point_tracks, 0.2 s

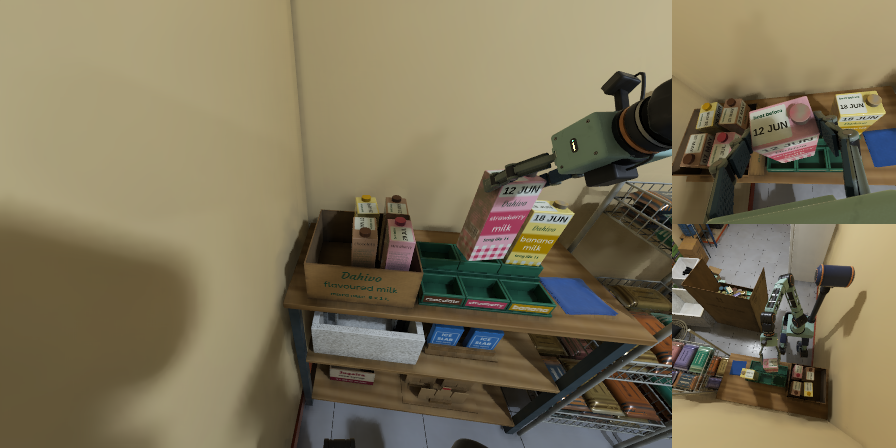R 351 -80 467, -5 17 98, 100 -5 6, 88. Base. Head 4 35. Camera 552, 0 -81 -58
0: (581.0, 154.3, 0.349)
1: (488.8, 182.9, 0.464)
2: (541.7, 180.9, 0.471)
base: (0.000, 0.000, 0.000)
head: (0.063, 0.619)

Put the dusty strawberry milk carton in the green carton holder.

0: (579.1, 186.0, 0.366)
1: (496.1, 204.9, 0.486)
2: (546.1, 205.8, 0.483)
